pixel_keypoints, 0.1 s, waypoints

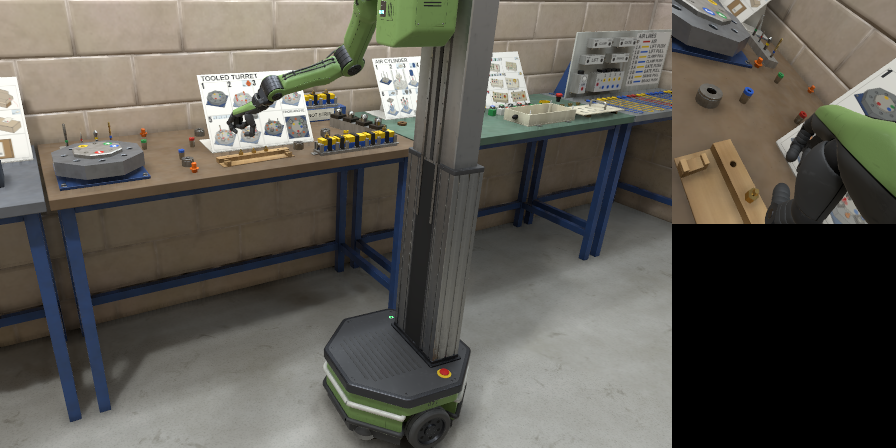R -341 -317 1966, -14 87 46, -90 -30 31, 16, tips 17 25 106, 17 69 108, 6 43 74, -10 40 66. Base. Camera 1472, 3 -91 -41

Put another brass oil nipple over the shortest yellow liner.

R404324502408374500398369504t500500500i500500501m500500500r500500499 B500500500
